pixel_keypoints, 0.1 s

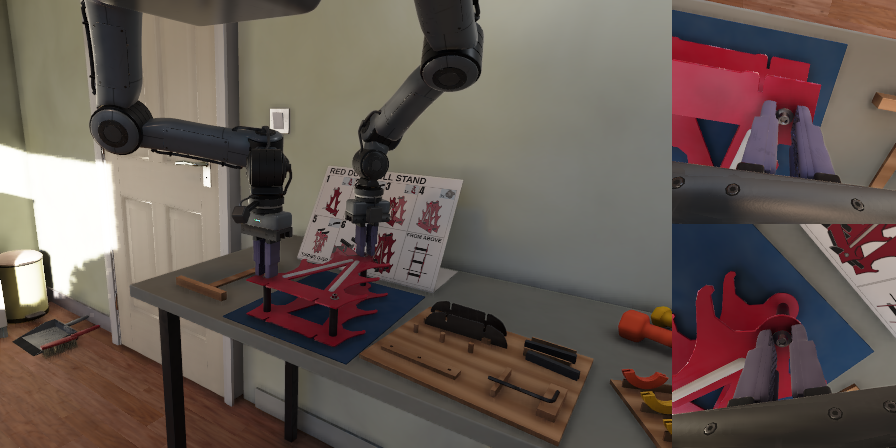R 71 63 1038, -4 97 23, 93 -5 36, 16. L -142 93 876, -4 97 23, -83 -16 53, 16. Base. Camera 400, 4 -97 -24

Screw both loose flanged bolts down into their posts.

R531465500524538503532536497 L430481500427565496434568504
